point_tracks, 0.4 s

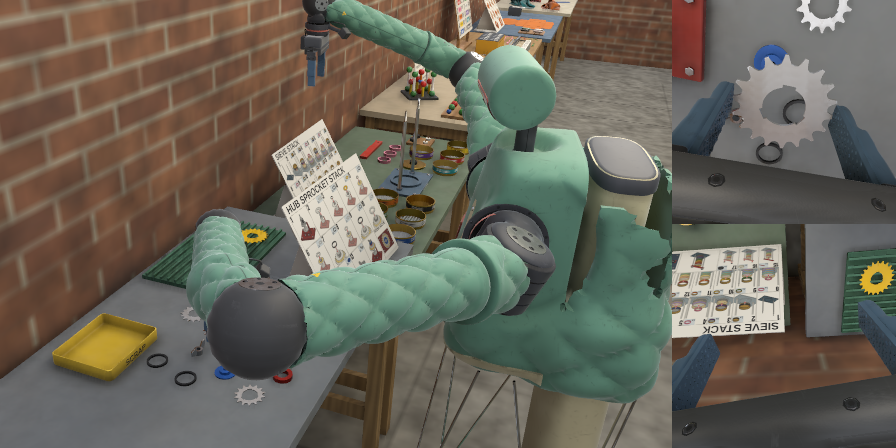R -57 -424 1947, -4 90 44, -20 42 -88, 110. L -227 203 1355, -3 90 44, -36 40 -84, 76. Base. Camera 1738, 4 -90 -44
0: (316.4, 33.4, 1.895)
1: (320.2, 70.8, 2.005)
2: (310.1, 81.2, 1.890)
10: (219.3, 272.3, 1.302)
11: (209.4, 337.0, 1.314)
12: (233.4, 311.9, 1.395)
base: (0.000, 0.000, 0.000)

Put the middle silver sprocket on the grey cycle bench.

0: (316.3, 33.4, 1.894)
1: (320.2, 70.8, 2.005)
2: (310.1, 81.3, 1.890)
10: (199.0, 319.8, 1.265)
11: (190.0, 384.6, 1.281)
12: (213.5, 358.6, 1.355)
